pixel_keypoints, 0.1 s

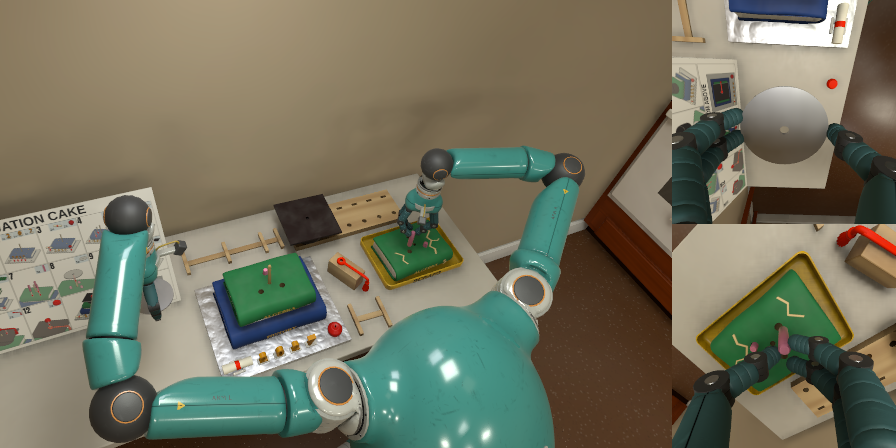R 204 15 1318, -10 64 76, -98 -18 2, 5, tips 0 -11 145, 12 12 146, -12 9 145. L -370 139 1010, -11 65 75, 40 72 -56, 78, tips 0 50 146, 12 -46 147, -12 -46 147. Base. Camera 1133, 11 -64 -76

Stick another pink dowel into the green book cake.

R575461479568508480562507480t500501499i500497499m500501500 L305549501320627505312578496t500497500i500503500m500502500
